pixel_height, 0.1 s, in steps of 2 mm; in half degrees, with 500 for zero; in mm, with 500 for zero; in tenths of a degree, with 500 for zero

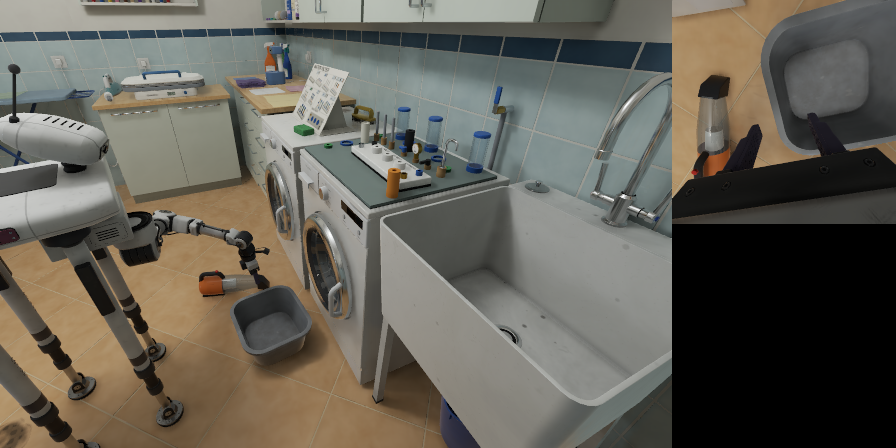R -396 1030 1164, 8 100 4, 51 0 -86, 64. Base. Camera 1307, 0 53 85, 100 1 0

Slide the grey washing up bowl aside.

R255279127501500499500
